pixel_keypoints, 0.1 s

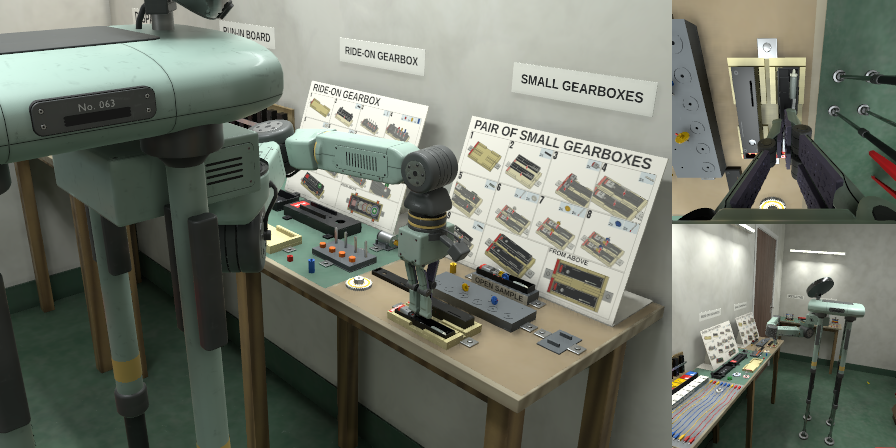R 151 138 1214, 1 93 37, -77 24 -59, 1. Base. Camera 628, -1 -93 -37

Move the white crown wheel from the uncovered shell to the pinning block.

R589519499589612498582616500 B500500500
